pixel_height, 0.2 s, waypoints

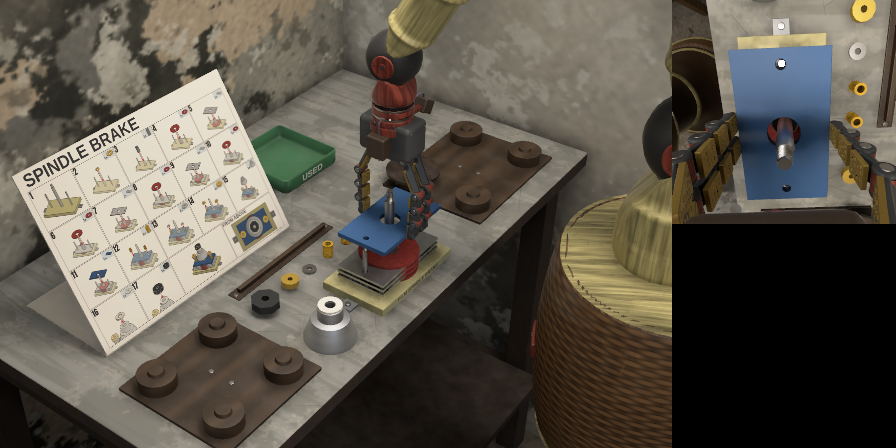R 80 955 1354, 0 100 0, -80 0 60, 89. Base. Camera 1072, 0 58 81, 100 1 0

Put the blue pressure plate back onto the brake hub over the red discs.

R389214116500500500490 B500500500
